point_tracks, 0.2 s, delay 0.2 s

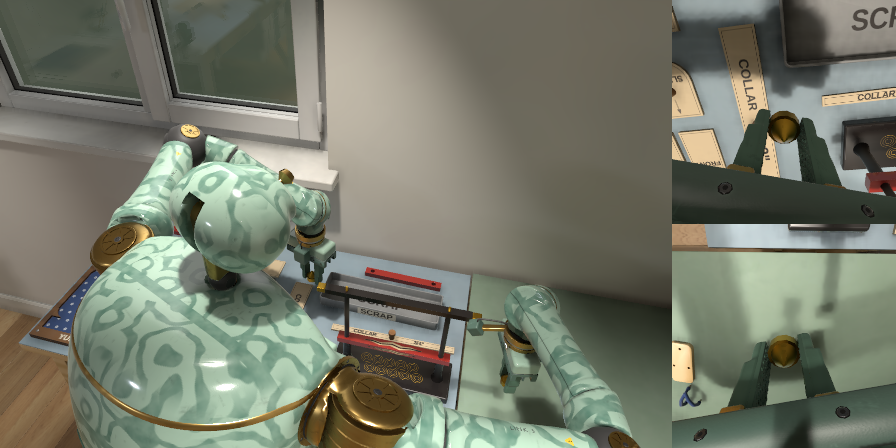R 340 308 1024, 1 79 62, 4 -62 78, 27. L -57 125 1256, 0 77 64, 81 37 -45, 27. Base. Camera 1032, -1 -77 -64
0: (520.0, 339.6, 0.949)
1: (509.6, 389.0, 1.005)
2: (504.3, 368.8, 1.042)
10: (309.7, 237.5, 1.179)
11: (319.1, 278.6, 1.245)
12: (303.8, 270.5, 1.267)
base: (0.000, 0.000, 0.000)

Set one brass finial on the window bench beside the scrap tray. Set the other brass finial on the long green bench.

0: (508.9, 371.3, 1.009)
1: (498.5, 410.2, 1.076)
2: (496.4, 401.6, 1.092)
10: (311.7, 267.5, 1.238)
11: (316.6, 302.7, 1.310)
12: (310.4, 299.3, 1.319)
